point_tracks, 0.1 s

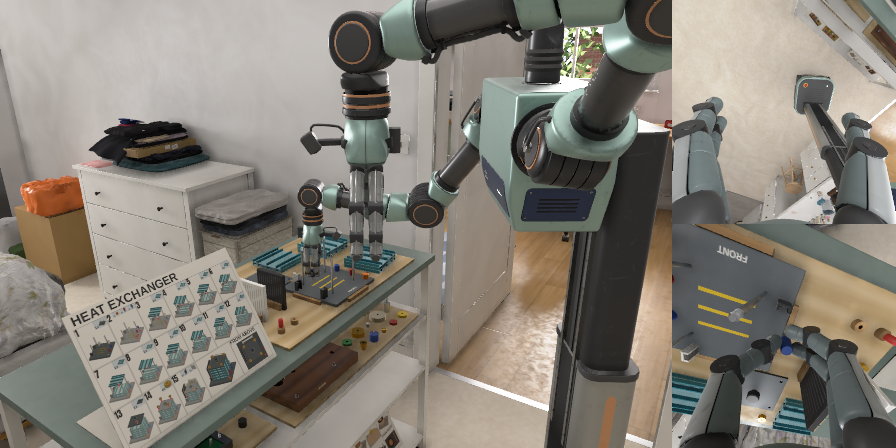R -62 135 1562, 2 94 33, -24 33 -91, 6, tips 0 -11 145, 12 9 146, -12 14 147. L 43 5 711, 3 94 34, 8 -34 94, 126, tips 0 75 145, 12 -74 147, -12 -74 147. Base. Camera 759, -3 -94 -33
0: (312.4, 230.8, 1.522)
1: (315.2, 267.4, 1.573)
2: (312.8, 271.0, 1.550)
3: (0.000, -0.011, 0.145)
4: (0.012, 0.009, 0.146)
5: (-0.012, 0.014, 0.147)
10: (365.9, 136.8, 0.670)
11: (368.3, 209.3, 0.779)
12: (365.3, 247.4, 0.642)
13: (0.000, 0.075, 0.145)
14: (0.012, -0.074, 0.147)
15: (-0.012, -0.074, 0.147)
base: (0.000, 0.000, 0.000)

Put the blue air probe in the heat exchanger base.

0: (320.3, 222.8, 1.574)
1: (322.8, 258.9, 1.623)
2: (320.6, 261.5, 1.605)
3: (0.000, -0.008, 0.144)
4: (0.012, 0.010, 0.146)
5: (-0.012, 0.010, 0.146)
10: (365.9, 137.0, 0.670)
11: (368.3, 209.5, 0.779)
12: (365.3, 247.6, 0.642)
